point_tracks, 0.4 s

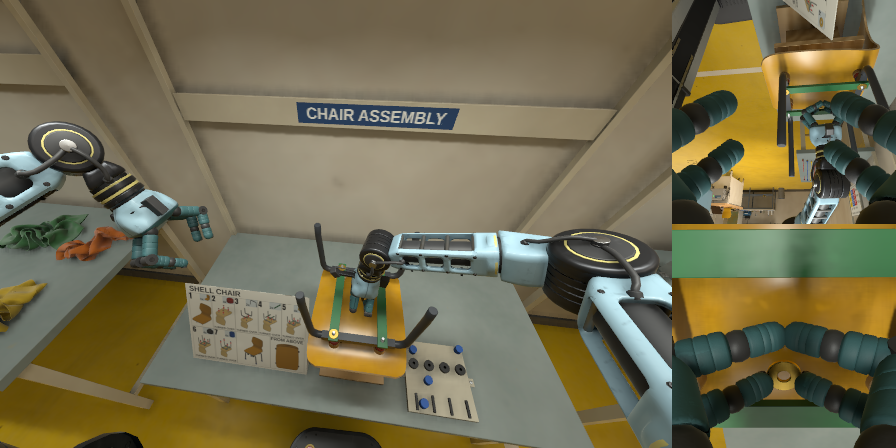R 62 211 626, -12 71 70, 12 -69 72, 0, tips 19 -6 108, 19 7 108, -19 14 109, -19 -15 109. L -276 55 435, 44 72 54, 24 -68 70, 54, tips 19 35 117, 19 -35 118, -19 -35 118, -19 35 118. Base. Camera 1624, 0 -72 -70
0: (366.7, 275.0, 0.542)
1: (357.0, 301.8, 0.619)
2: (357.4, 295.1, 0.633)
3: (0.019, -0.006, 0.108)
4: (0.019, 0.007, 0.108)
5: (-0.019, 0.014, 0.109)
6: (-0.019, -0.015, 0.109)
10: (135.8, 204.3, 0.370)
11: (205.1, 237.7, 0.460)
12: (179.1, 266.7, 0.409)
13: (0.019, 0.035, 0.117)
14: (0.019, -0.035, 0.118)
15: (-0.019, -0.035, 0.118)
16: (-0.019, 0.035, 0.118)
base: (0.000, 0.000, 0.000)

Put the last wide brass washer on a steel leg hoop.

0: (367.8, 269.0, 0.526)
1: (357.7, 297.3, 0.603)
2: (358.1, 290.6, 0.617)
4: (0.019, 0.006, 0.107)
5: (-0.019, 0.011, 0.107)
6: (-0.019, -0.012, 0.108)
10: (135.8, 204.3, 0.370)
11: (205.1, 237.7, 0.460)
12: (179.0, 266.8, 0.409)
13: (0.019, 0.034, 0.117)
16: (-0.019, 0.036, 0.117)
